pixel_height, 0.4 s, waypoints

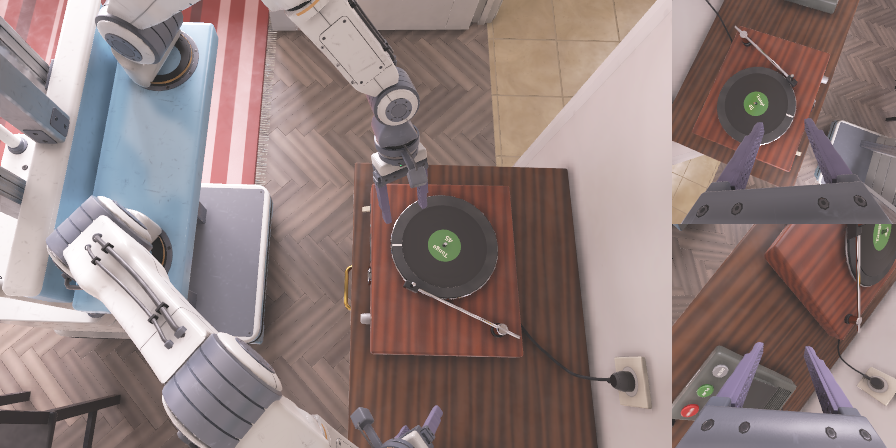R 142 911 -99, 38 88 27, 72 -47 51, 60. L 118 827 271, 17 90 -40, -91 0 -41, 60. Camera 1045, -1 96 28, 100 1 0

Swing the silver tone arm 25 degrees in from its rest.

R420422134 L403203220501497500500
